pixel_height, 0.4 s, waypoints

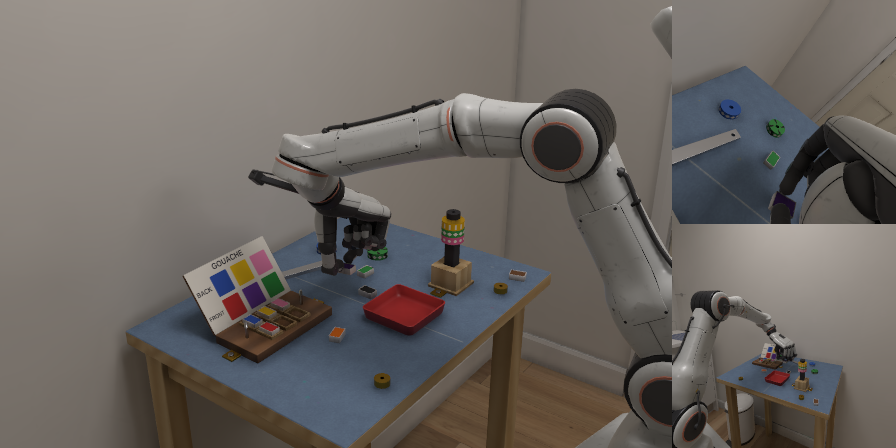R -1 675 1272, 1 100 2, 57 -2 82, 5, tips 25 46 155, 26 81 157, 9 64 89, -14 60 79, -31 60 72. Camera 739, -1 42 91, 100 3 0

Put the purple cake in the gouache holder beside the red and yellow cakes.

R301290062498507501495t500506497i501493497m500500500r500500500l501500500
